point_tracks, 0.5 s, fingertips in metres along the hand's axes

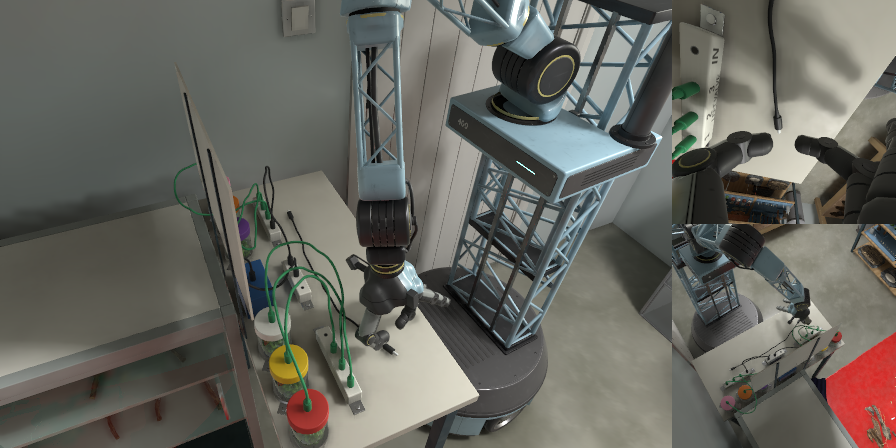R 112 215 921, 12 79 60, 75 -47 47, 25, tips 0 -25 158, 30 124 157, 0 23 161, -30 124 157. Camera 1678, 1 -74 -67
0: (388.1, 288.6, 0.849)
1: (383.5, 337.7, 0.910)
2: (399.0, 324.6, 0.931)
3 thumb: (0.000, -0.025, 0.158)
4 index: (0.030, 0.124, 0.157)
5 middle: (0.000, 0.023, 0.161)
6 ring: (-0.030, 0.124, 0.157)

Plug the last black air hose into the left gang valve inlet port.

0: (384.3, 293.6, 0.865)
1: (379.8, 343.0, 0.923)
2: (397.2, 331.8, 0.941)
4 index: (0.030, 0.124, 0.158)
